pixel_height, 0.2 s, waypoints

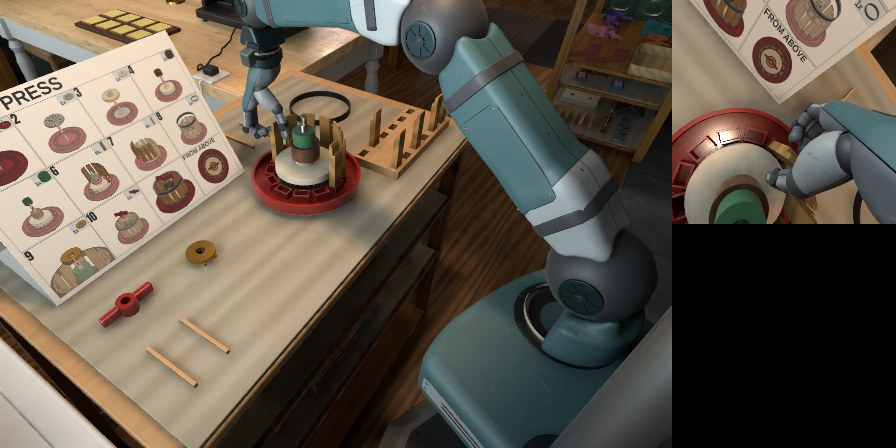R -106 464 752, 53 80 -28, -71 60 38, 22, tips 16 39 124, 23 76 95, 4 77 101. Base. Camera 572, 0 68 73, 100 0 0

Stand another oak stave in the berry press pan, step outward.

R280127124500500500501t500500500i500500500m500500500 B500500500
